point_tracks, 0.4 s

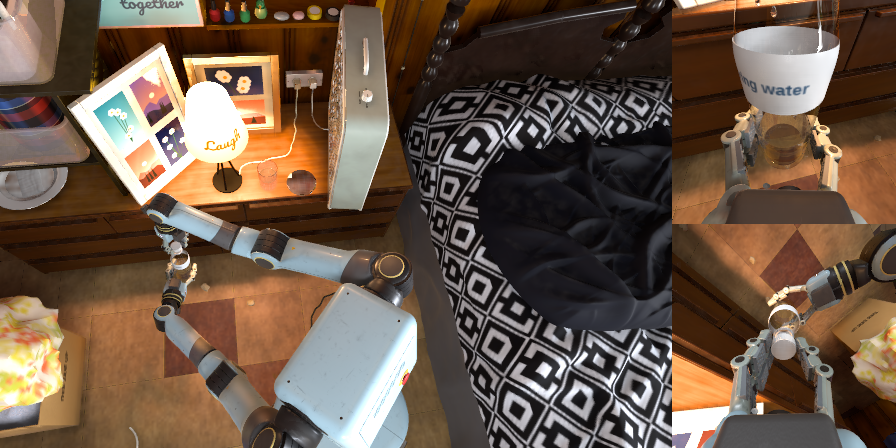R -515 73 1354, -16 51 84, -53 67 -51, 30. L -544 148 1509, -2 -66 75, 98 14 15, 57. Camera 1942, 10 -42 -90
0: (168.5, 227.0, 1.253)
1: (180.6, 240.4, 1.367)
2: (169.2, 251.3, 1.341)
10: (174.3, 290.5, 1.418)
11: (194.4, 265.8, 1.514)
12: (172.2, 262.9, 1.503)

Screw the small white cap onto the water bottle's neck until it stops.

0: (168.4, 226.5, 1.250)
1: (179.4, 240.9, 1.362)
2: (170.4, 249.7, 1.341)
10: (174.2, 290.5, 1.418)
11: (193.7, 265.7, 1.514)
12: (172.8, 263.1, 1.503)
